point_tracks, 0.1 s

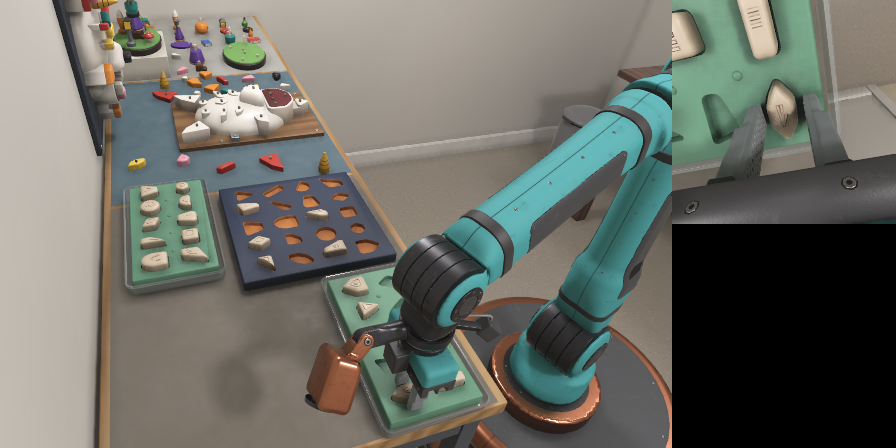R 104 236 710, -6 77 64, 33 62 -71, 32. Base. Camera 673, 6 -77 -64
0: (422.4, 335.8, 0.633)
1: (400.3, 373.0, 0.728)
2: (416.1, 404.1, 0.691)
base: (0.000, 0.000, 0.000)

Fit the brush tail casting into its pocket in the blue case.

0: (421.9, 336.7, 0.635)
1: (399.9, 373.7, 0.730)
2: (415.6, 404.9, 0.693)
